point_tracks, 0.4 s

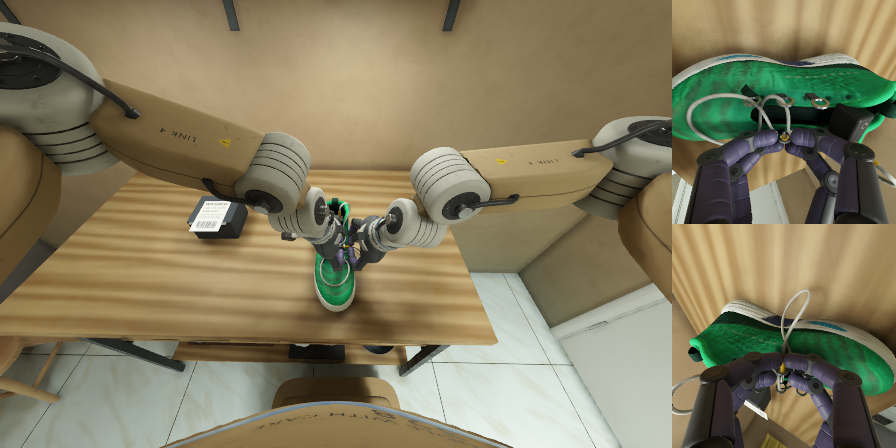R 32 56 539, -34 24 91, 0 97 -26, 1, tips 0 -9 130, 0 8 131. L 13 55 533, 28 32 91, -4 -94 34, 13, tips 0 15 130, 0 -14 131. Base. Head 0 48. Camera 520, 0 -67 -75
0: (373.3, 237.4, 0.430)
1: (348.3, 242.2, 0.542)
2: (348.4, 250.7, 0.536)
3: (0.000, -0.009, 0.130)
4: (0.000, 0.008, 0.131)
10: (324.1, 231.9, 0.424)
11: (340.2, 239.3, 0.538)
12: (340.9, 252.8, 0.527)
13: (0.000, 0.015, 0.130)
14: (0.000, -0.014, 0.131)
base: (0.000, 0.000, 0.000)
head: (-0.002, 0.837)

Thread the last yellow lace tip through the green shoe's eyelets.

0: (369.9, 236.7, 0.428)
1: (345.5, 241.8, 0.539)
2: (345.6, 250.1, 0.534)
3: (0.000, -0.006, 0.128)
4: (0.000, 0.001, 0.126)
10: (324.2, 232.2, 0.427)
11: (340.3, 239.4, 0.541)
12: (341.0, 253.0, 0.530)
14: (0.000, -0.015, 0.130)
head: (-0.002, 0.835)
